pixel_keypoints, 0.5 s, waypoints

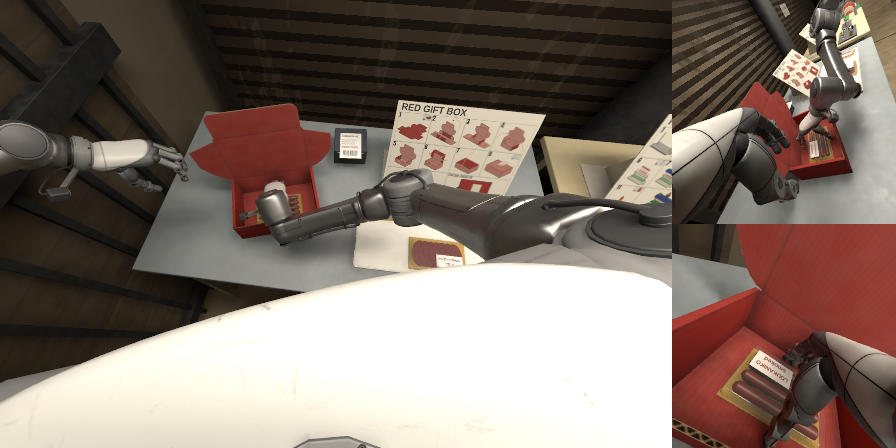R -205 -60 882, -5 40 92, -18 -91 38, 104, tips 9 -9 133, 25 111 135, 7 111 136, -11 112 131. L -403 -102 620, 12 35 93, -84 53 -9, 49, tips 13 -18 134, 25 -84 135, 6 -84 135, -12 -84 131. Base. Head -14 65. Camera 801, 0 -42 -91

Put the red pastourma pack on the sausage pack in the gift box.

R430418380439481390436425402t499495498i500505498m500505498r500505498 L290391500320448499347424500t500500500i500500500m500500500 B500500500
